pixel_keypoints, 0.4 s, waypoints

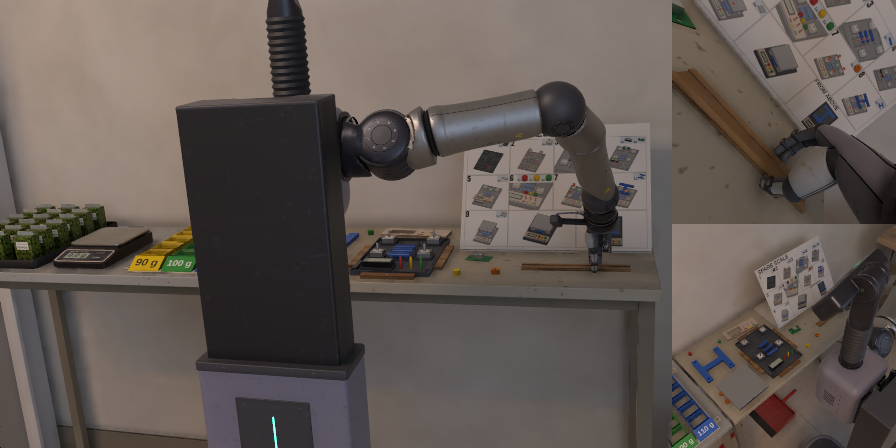R 544 82 1641, 10 95 29, 33 -31 89, 30, tips 14 17 105, 20 60 106, 6 60 105, -8 34 53. Base. Camera 550, -8 -96 -25

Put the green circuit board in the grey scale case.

R752465501752555497754539505t499493500i500507500m500506500r500500502 B500500500
